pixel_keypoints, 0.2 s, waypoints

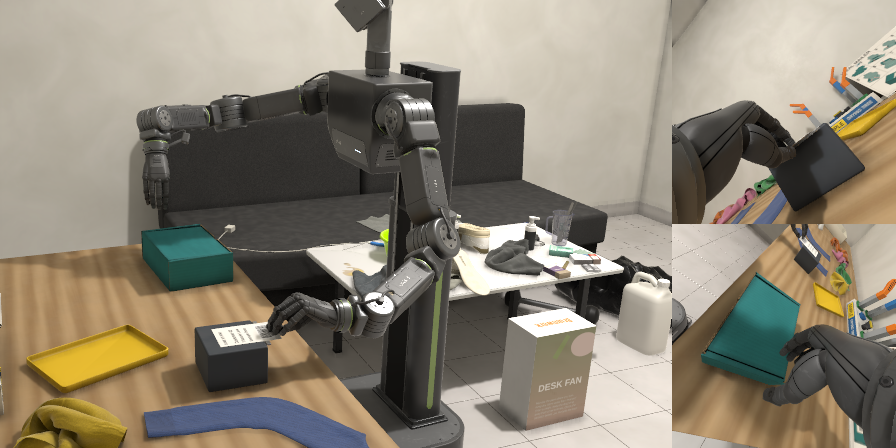R -440 -62 1982, -7 88 46, 21 47 -86, 50, tips 13 8 105, 18 70 105, 3 70 105, -10 71 102, -23 72 92. L -118 194 1463, -82 55 -16, 43 78 44, 0, tips 13 -32 104, 17 -43 105, 3 -44 105, -10 -42 102, -23 -40 92. Base. Camera 1499, 3 -95 -31

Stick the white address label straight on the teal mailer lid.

R326397500327452502327472498t500500500i500500499m501500500r500501500l500500500 L490579494440639495435627494t501489496i500505498m500503498r500503499l500500500 B499499500
